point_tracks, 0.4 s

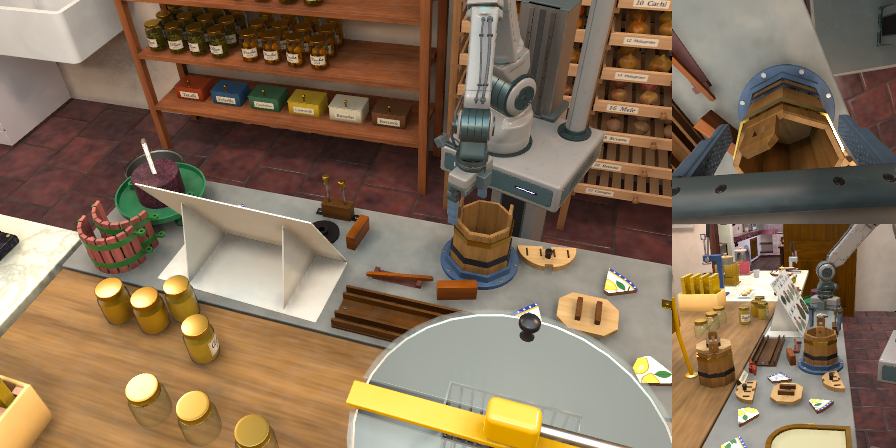R 308 -43 1440, 8 73 68, 68 -54 50, 110. Base. Camera 1127, -8 -73 -68
0: (470.5, 163.7, 1.358)
1: (450.5, 219.5, 1.407)
2: (482.3, 190.5, 1.472)
base: (0.000, 0.000, 0.000)

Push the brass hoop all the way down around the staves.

0: (470.0, 160.4, 1.354)
1: (450.0, 216.5, 1.402)
2: (481.9, 187.6, 1.468)
